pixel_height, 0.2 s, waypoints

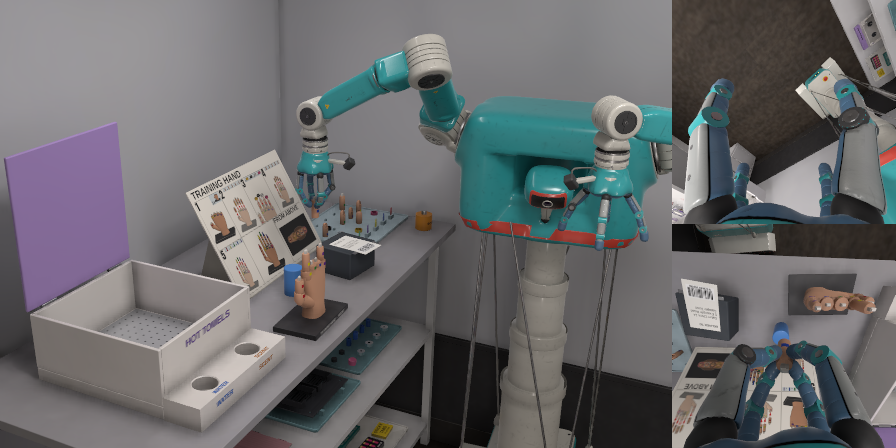R -48 667 1876, -1 100 0, -94 -1 -34, 12, tips 0 -12 122, 13 0 123, 0 13 123, -12 0 123. L 495 571 1452, 0 100 0, -93 0 36, 126, tips 0 73 123, 73 0 123, 0 -73 123, -73 0 123. Base. Camera 921, 0 36 93, 100 0 0

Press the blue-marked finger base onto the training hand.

R314206260499500500488t500514492i477500485m500477485r523500485 L602230350 B500500500
